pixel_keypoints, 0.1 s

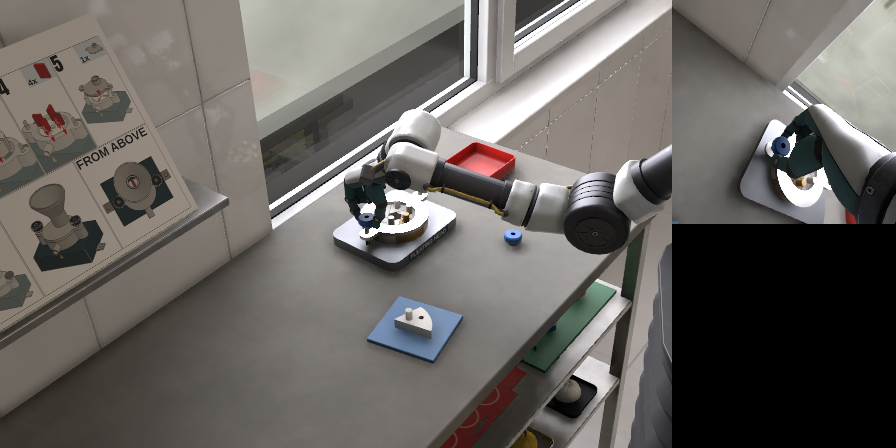R 56 -11 1557, 8 81 58, -74 -34 58, 13, tips 15 27 124, 15 67 125, 6 45 63, -10 42 56, -22 42 51. Base. Camera 972, -8 -81 -57

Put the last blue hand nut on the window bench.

R528400496537488498528482493t501511497i502486496m500500500r500500500l500500500 B500500500
